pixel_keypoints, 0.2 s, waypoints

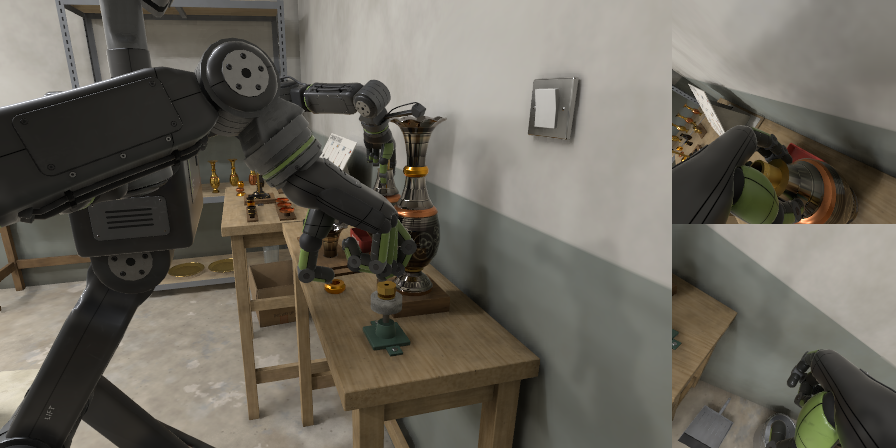R 20 63 434, 2 95 30, 100 -4 6, 26, tips 17 18 106, 16 76 108, 6 44 74, -10 40 66, -21 39 59. L 128 -118 1073, 2 96 29, -29 28 -91, 42, tips 16 -18 125, 24 -75 126, 6 -75 125, -10 -40 66, -21 -39 59. Base. Camera 429, -2 -96 -30

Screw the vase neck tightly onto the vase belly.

R517419501498590501537588500t500500500i500500500m500500499r500500500l500500500 L549363502543435512552432491t501479496i499509498m500510497r500500498l501500498 B500500500
